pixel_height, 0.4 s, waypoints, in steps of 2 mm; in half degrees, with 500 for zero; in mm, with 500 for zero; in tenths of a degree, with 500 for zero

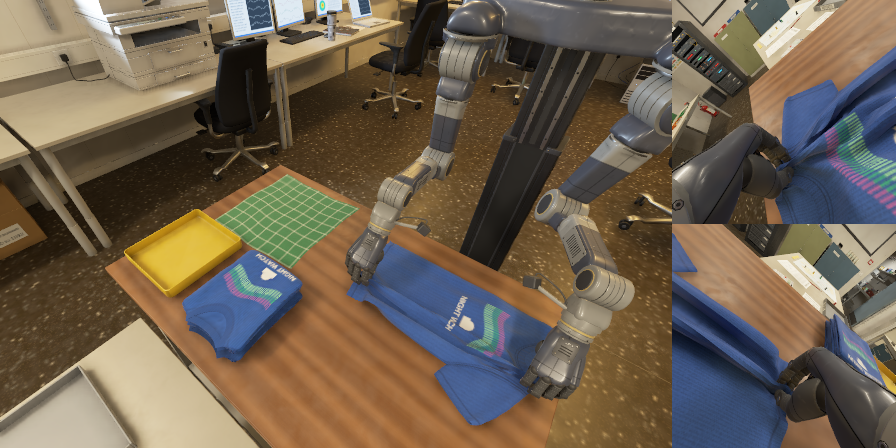R 89 698 544, 0 100 0, -62 0 -78, 0, tips 16 43 122, 22 58 125, 4 57 124, -13 53 122, -28 55 109. L 408 698 285, -1 100 0, 63 0 78, 1, tips 16 -42 122, 21 -57 125, 4 -57 125, -12 -53 122, -27 -55 110. Base. Camera 1514, 1 68 73, 100 -1 0

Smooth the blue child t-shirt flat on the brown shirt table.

R366271420500500500500t501509497i499492497m500498499r500500500l500501500 L535372420500500500500t501490496i500508498m500503499r500500500l500500500 B500500500
